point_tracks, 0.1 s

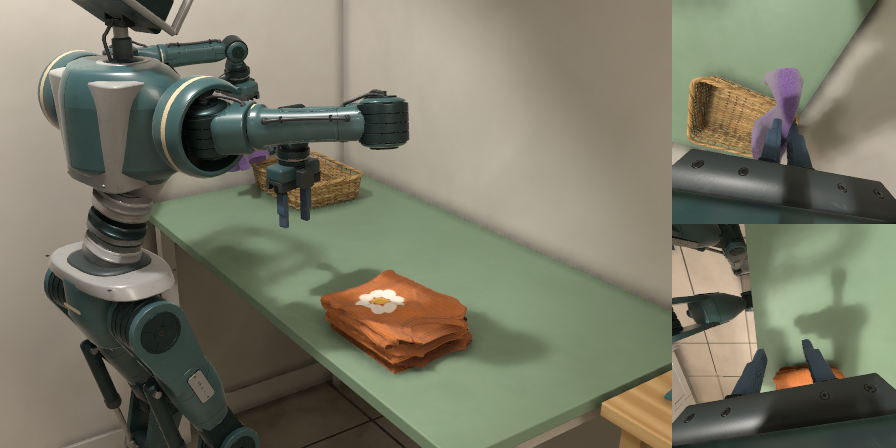R -86 -13 1681, 1 93 36, 70 -26 67, 50. L -259 -290 2243, 5 84 54, -72 -34 61, 9. Base. Camera 1579, -1 -93 -36
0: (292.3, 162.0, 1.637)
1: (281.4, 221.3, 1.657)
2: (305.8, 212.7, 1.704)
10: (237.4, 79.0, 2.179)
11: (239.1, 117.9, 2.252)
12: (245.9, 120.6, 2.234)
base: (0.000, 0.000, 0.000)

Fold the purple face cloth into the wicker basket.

10: (237.4, 79.0, 2.178)
11: (239.6, 118.0, 2.251)
12: (245.4, 120.4, 2.235)
